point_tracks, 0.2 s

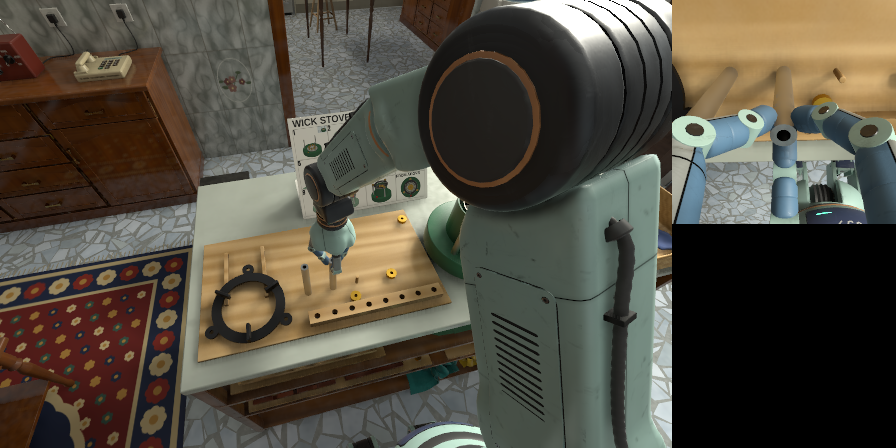R -7 88 690, 0 64 77, 95 24 -20, 11, tips 0 -14 146, 12 7 146, -11 7 146. Base. Head -12 50. Camera 1534, 0 -64 -77
0: (331.3, 228.4, 0.599)
1: (325.4, 259.3, 0.694)
2: (338.2, 262.8, 0.687)
3: (0.000, -0.014, 0.146)
4: (0.012, 0.007, 0.146)
5: (-0.011, 0.007, 0.146)
base: (0.000, 0.000, 0.000)
head: (-0.211, 0.872)

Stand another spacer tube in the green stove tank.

0: (331.3, 222.6, 0.585)
1: (327.6, 255.6, 0.679)
2: (335.9, 257.9, 0.675)
3: (0.000, -0.003, 0.141)
4: (-0.001, -0.001, 0.138)
5: (0.002, -0.001, 0.138)
